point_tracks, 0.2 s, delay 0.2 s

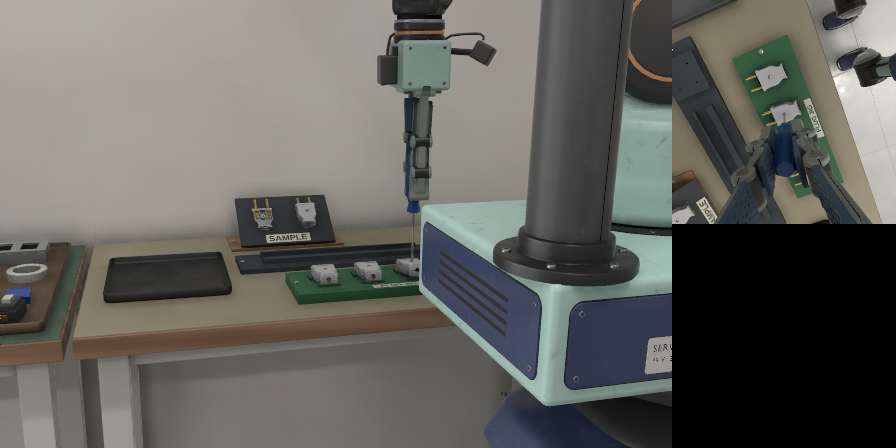R 106 -55 981, 1 97 24, 12 24 -96, 16. Base. Camera 1179, 1 -97 -25
0: (417.2, 89.1, 0.952)
1: (412.8, 179.0, 0.998)
2: (418.8, 184.1, 0.963)
base: (0.000, 0.000, 0.000)

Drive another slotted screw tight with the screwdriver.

0: (415.6, 88.5, 0.953)
1: (407.6, 179.9, 0.989)
2: (421.0, 181.5, 0.978)
